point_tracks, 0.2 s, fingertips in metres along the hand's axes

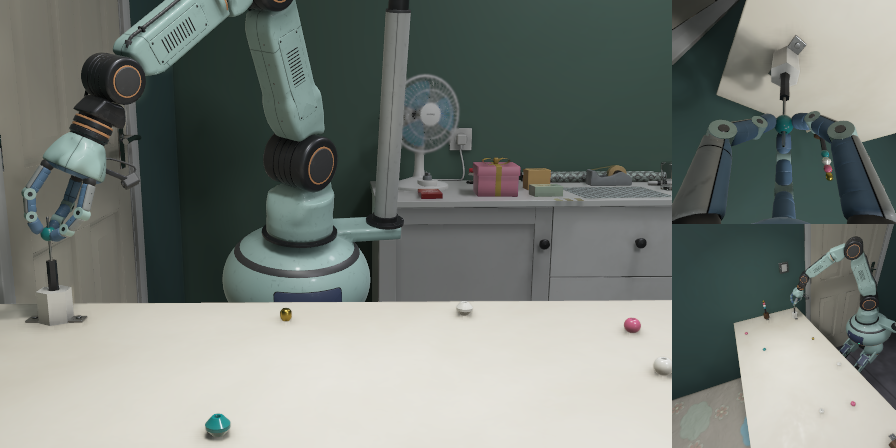R -438 7 1044, -37 92 -7, 14 -2 -99, 18, tips 0 -19 145, 16 9 146, -12 6 146. Base. Camera 349, -1 -98 -19
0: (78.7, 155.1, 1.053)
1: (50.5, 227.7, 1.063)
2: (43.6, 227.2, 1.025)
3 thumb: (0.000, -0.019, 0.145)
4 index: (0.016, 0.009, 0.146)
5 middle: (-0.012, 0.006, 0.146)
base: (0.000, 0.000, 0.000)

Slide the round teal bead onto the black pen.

0: (79.8, 168.5, 1.057)
1: (50.3, 240.7, 1.059)
2: (46.2, 240.7, 1.037)
3 thumb: (0.000, -0.015, 0.144)
4 index: (0.012, 0.005, 0.144)
5 middle: (-0.009, 0.005, 0.145)
